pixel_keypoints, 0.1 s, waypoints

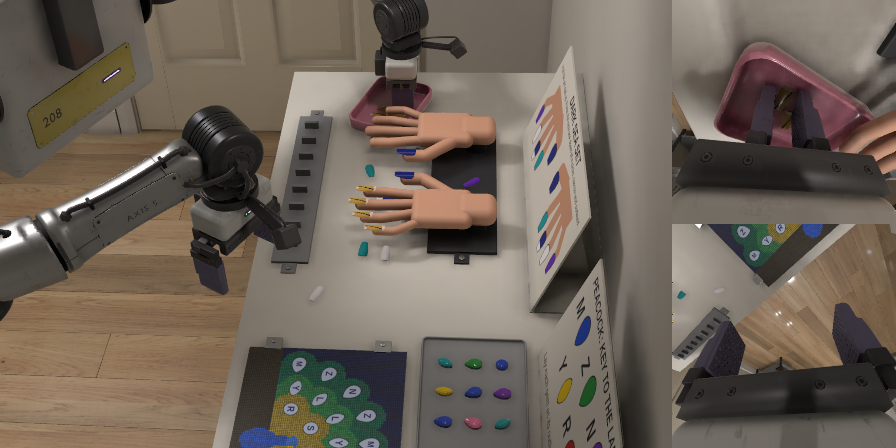R -119 39 1392, 6 74 67, -58 57 -58, 94. L 122 -231 2039, 6 74 67, -10 67 -73, 21. Base. Camera 1232, -6 -74 -67

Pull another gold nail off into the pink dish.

R392436500 L564220497565313497566293497 B499500500
